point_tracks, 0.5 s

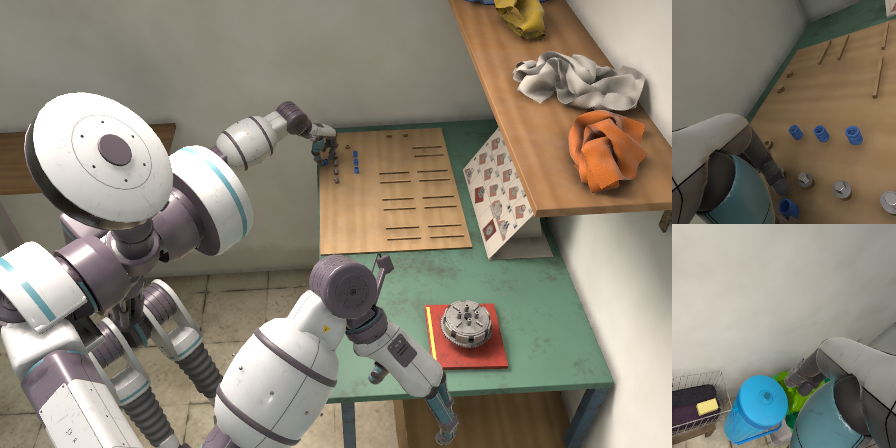R 120 286 983, 4 72 70, 75 44 -50, 119, tips 21 -14 152, 30 130 154, 6 130 155. L -38 -229 2130, 4 72 70, -68 53 -50, 14, tips 21 -34 154, 23 -82 155, 9 -55 93. Base. Camera 1351, -4 -72 -69
0: (412.9, 358.5, 0.899)
1: (375.8, 376.0, 1.017)
2: (445.7, 426.1, 0.948)
3: (0.021, -0.014, 0.152)
4: (0.030, 0.130, 0.154)
5: (0.006, 0.130, 0.155)
10: (322.3, 129.3, 2.047)
11: (320.8, 159.8, 2.122)
12: (327.5, 155.2, 2.139)
13: (0.021, -0.034, 0.154)
14: (0.023, -0.082, 0.155)
15: (0.009, -0.055, 0.093)
base: (0.000, 0.000, 0.000)

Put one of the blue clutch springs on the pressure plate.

0: (412.8, 358.7, 0.899)
1: (375.8, 376.1, 1.017)
2: (445.7, 426.2, 0.948)
10: (322.4, 129.5, 2.047)
11: (322.0, 159.3, 2.125)
12: (326.4, 156.2, 2.136)
13: (0.021, -0.041, 0.154)
14: (0.024, -0.074, 0.155)
